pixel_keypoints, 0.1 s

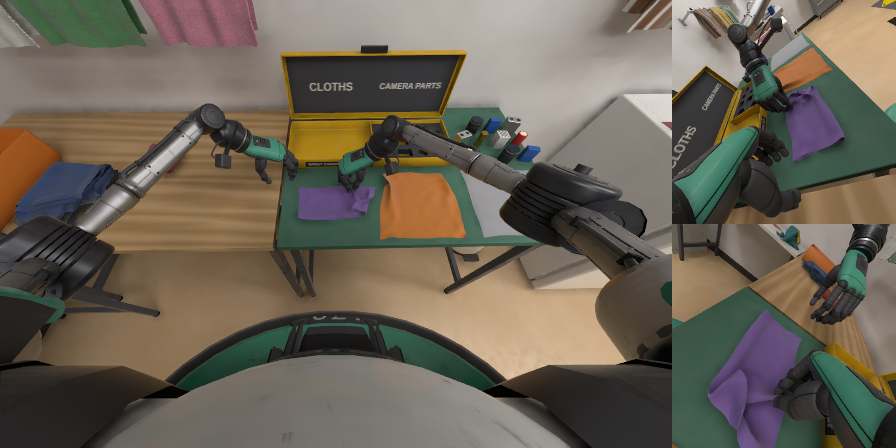R 47 -112 692, 3 51 86, -100 -1 4, 0, tips 15 39 126, 21 52 126, 4 49 126, -13 47 122, -28 49 109. L -161 -132 639, 1 49 87, -96 24 -12, 48, tips 15 -16 124, 21 -78 125, 4 -79 125, -13 -79 122, -28 -81 109. Base. Head 0 57. Camera 567, 0 -50 -87

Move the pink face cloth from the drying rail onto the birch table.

R516395475517441479511441479t503533485i499482492m500491496r500501500l500501500 L431379499430434499456425500t500501500m500500500r500500500l500500500 E501500
